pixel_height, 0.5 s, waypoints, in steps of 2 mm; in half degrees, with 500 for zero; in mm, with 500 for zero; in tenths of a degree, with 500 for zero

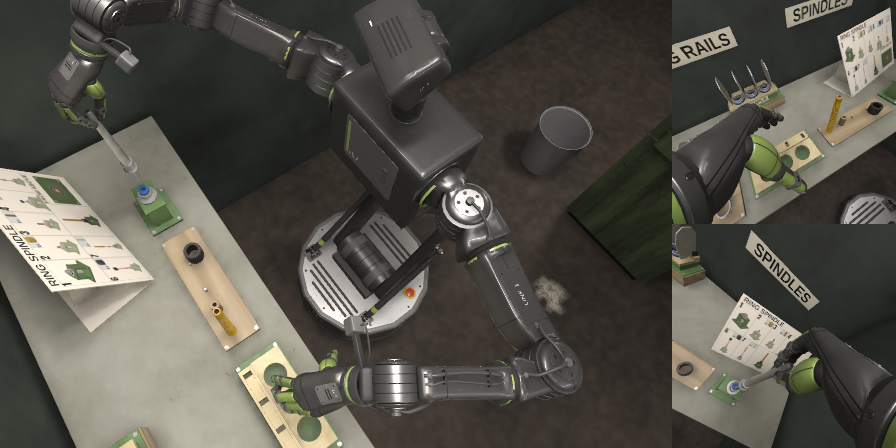R -433 776 561, -2 100 0, -76 -1 -65, 4, tips 15 38 124, 24 56 126, 6 58 125, -10 43 56, -22 42 51. L -15 915 113, -19 90 39, 90 0 44, 96, tips 15 12 123, 21 -106 124, 4 -106 125, -13 -107 122, -28 -104 102. Base. Camera 2005, 4 91 41, 100 -5 0

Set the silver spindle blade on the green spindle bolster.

R097122606498500502496t500513496i498493497m500493497r500500500l501499501 L305368545500500500500 B501500500
